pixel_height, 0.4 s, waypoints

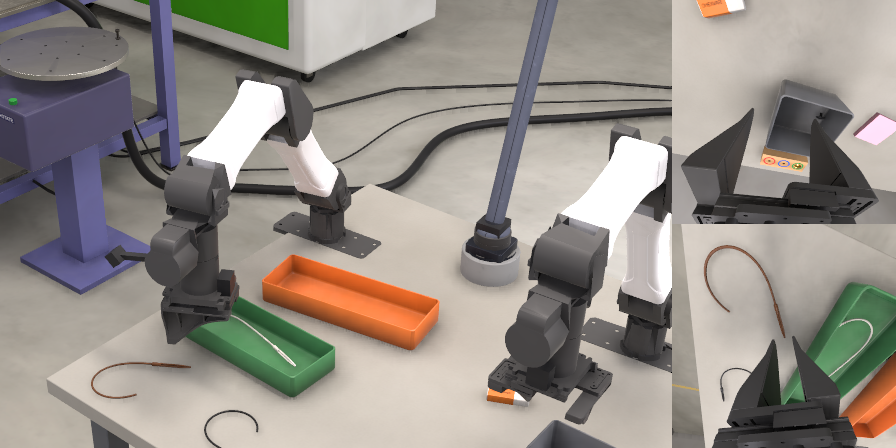R -230 994 1360, -1 100 -1, 15 1 99, 22. L 301 941 1139, -2 100 -2, 83 1 -55, 75. Camera 1055, 1 51 86, 100 -1 0

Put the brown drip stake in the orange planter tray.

R171332061501496500500 L557403114
